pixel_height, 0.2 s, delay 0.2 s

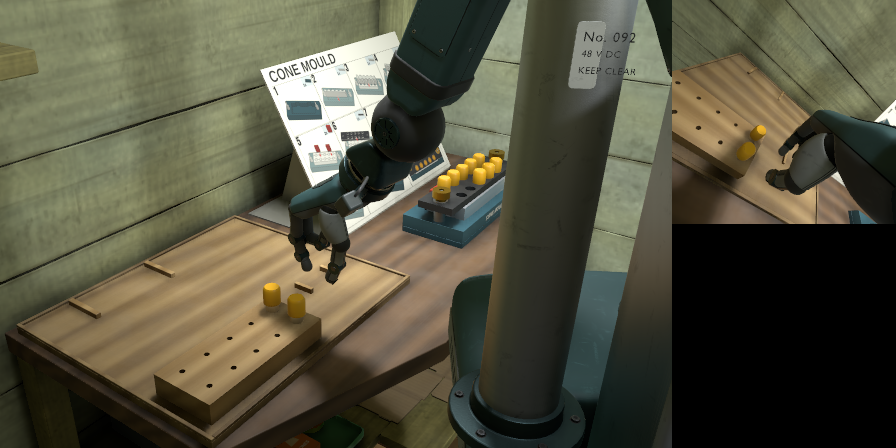R -18 419 730, 1 100 1, -75 0 66, 14, tips 15 26 124, 15 68 125, 6 44 74. Base. Camera 515, 0 44 90, 100 -1 0

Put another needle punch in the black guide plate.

R296298071499491501499t500500500i500500500m500499500 B500500500
